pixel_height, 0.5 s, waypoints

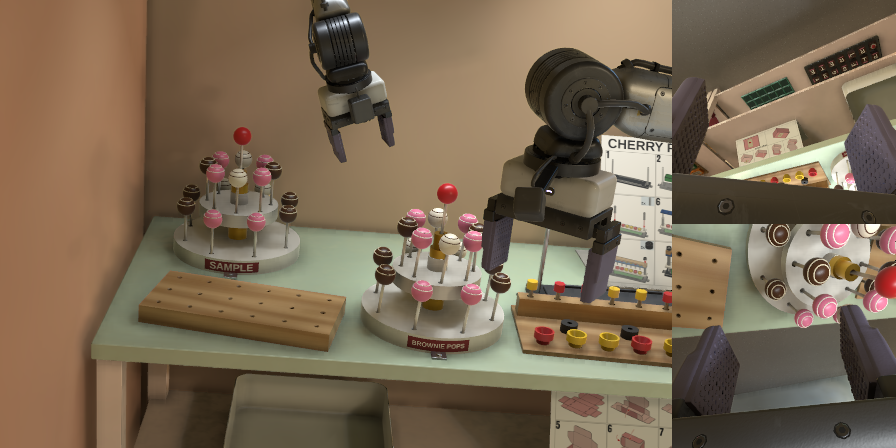R 77 421 1531, 28 94 19, 91 -33 25, 70. L 230 358 899, 0 100 0, -80 0 60, 94. Base. Camera 724, 3 34 94, 100 -8 0

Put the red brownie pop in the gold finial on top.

done
